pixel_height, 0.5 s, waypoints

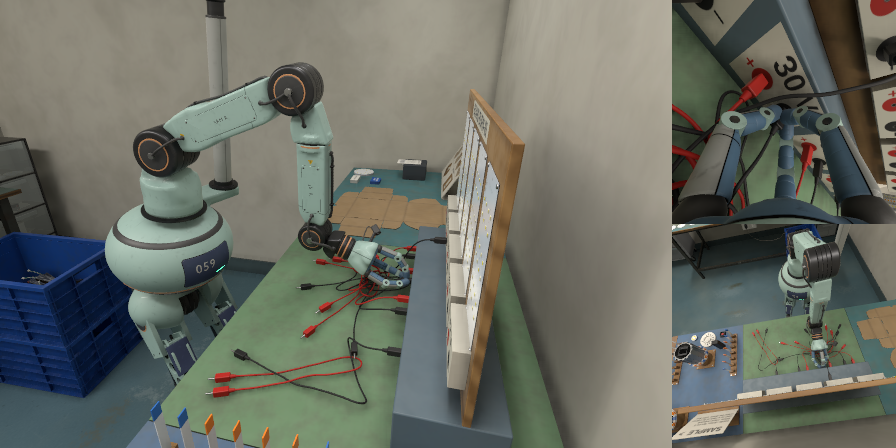R 169 505 818, 89 39 -23, -3 -46 -89, 3, tips 0 -11 146, 3 2 142, -9 9 146. Base. Camera 556, 0 40 92, 100 1 0

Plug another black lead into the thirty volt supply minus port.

R403276049500500500518t500524485i479488483m529479475 B501500500
